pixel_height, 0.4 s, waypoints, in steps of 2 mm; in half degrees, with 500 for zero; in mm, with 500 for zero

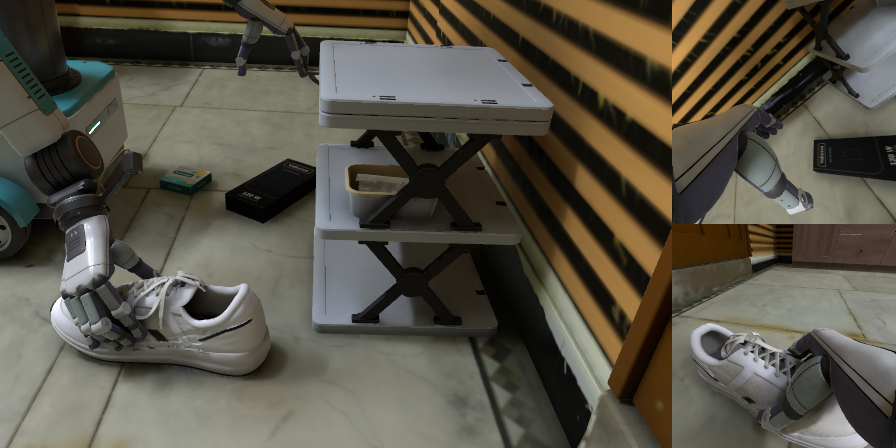R -219 474 551, 59 81 -4, -7 0 -100, 75, tips 16 -3 123, 21 86 123, 4 88 123, -13 90 119, -28 99 100. L -103 301 1046, 0 100 0, -100 0 -3, 93, tips 15 10 122, 21 -103 119, 4 -105 123, -13 -106 119, -28 -102 98. Camera 528, 2 52 86, 100 -5 0

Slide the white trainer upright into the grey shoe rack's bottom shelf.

R142292042499500495485t501541496i500477499m501489499r501494500l500499500 L272069114
